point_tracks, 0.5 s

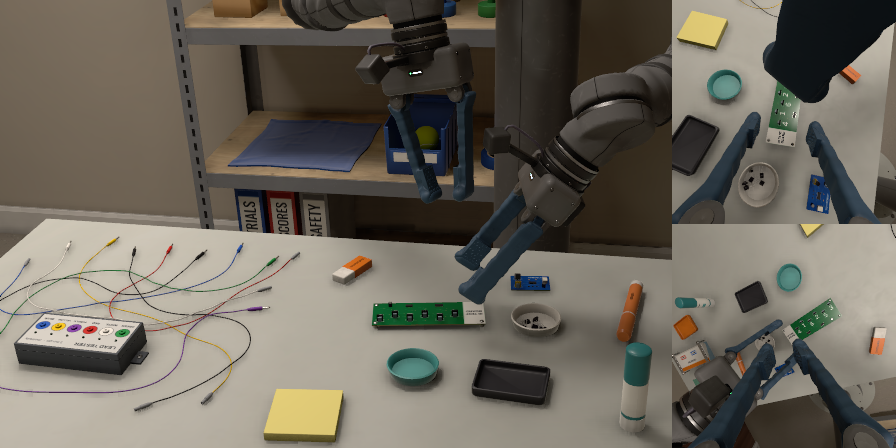R 129 -42 1084, 19 96 21, -82 4 57, 25. L 168 59 1129, -56 73 41, 6 -45 89, 64. Camera 644, -7 -89 -46
0: (427.7, 85.6, 1.059)
1: (462.5, 185.7, 1.071)
2: (428.4, 188.2, 1.097)
10: (536.2, 198.6, 1.080)
11: (470.2, 254.3, 1.166)
12: (475.5, 288.8, 1.091)

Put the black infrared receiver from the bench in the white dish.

0: (427.8, 85.5, 1.059)
1: (462.6, 185.7, 1.071)
2: (428.5, 188.1, 1.097)
10: (545.3, 171.7, 1.064)
11: (477.7, 229.8, 1.150)
12: (483.3, 263.3, 1.075)
